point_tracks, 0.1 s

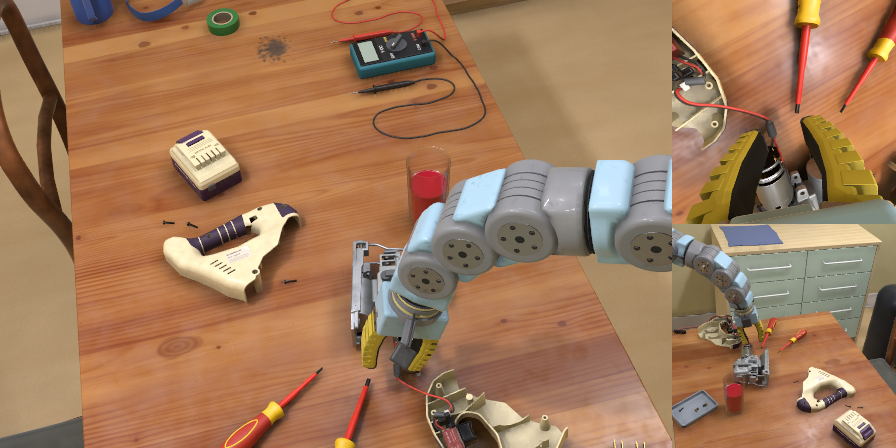R 71 177 1195, -18 64 74, -98 -10 -16, 38. Camera 1084, -7 -65 -76
0: (412.1, 305.6, 1.106)
1: (411.0, 359.8, 1.200)
2: (367.8, 356.4, 1.191)

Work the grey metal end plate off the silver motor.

0: (413.0, 307.3, 1.106)
1: (411.3, 361.5, 1.200)
2: (369.2, 358.1, 1.191)
